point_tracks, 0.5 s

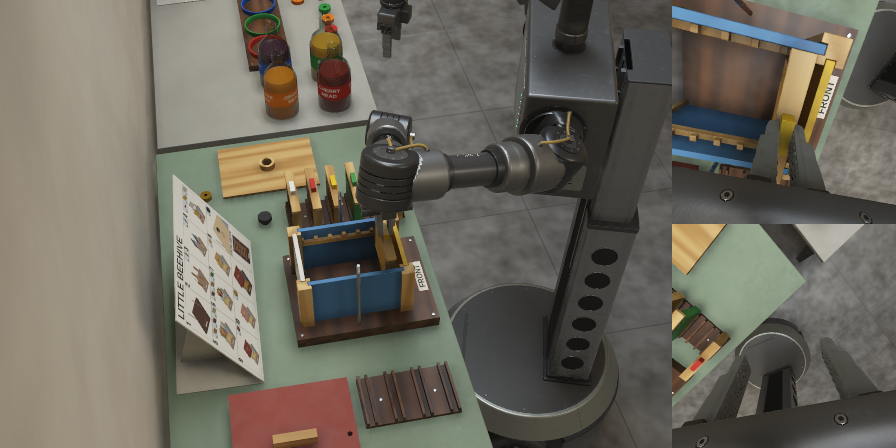R 142 -458 2187, 3 68 73, 34 -70 63, 70. L 109 12 1909, 3 68 73, 99 -14 9, 11. Base. Camera 2382, -3 -68 -73
0: (391.9, 1.9, 2.099)
1: (385.6, 52.9, 2.158)
2: (396.1, 33.0, 2.215)
10: (384.4, 190.0, 1.822)
11: (390.9, 227.4, 1.911)
12: (377.1, 229.4, 1.908)
base: (0.000, 0.000, 0.000)

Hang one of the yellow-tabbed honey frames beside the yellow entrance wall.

0: (392.0, 1.8, 2.099)
1: (385.7, 52.8, 2.158)
2: (396.2, 32.9, 2.215)
10: (384.5, 205.6, 1.856)
11: (388.4, 242.0, 1.945)
12: (379.5, 243.3, 1.943)
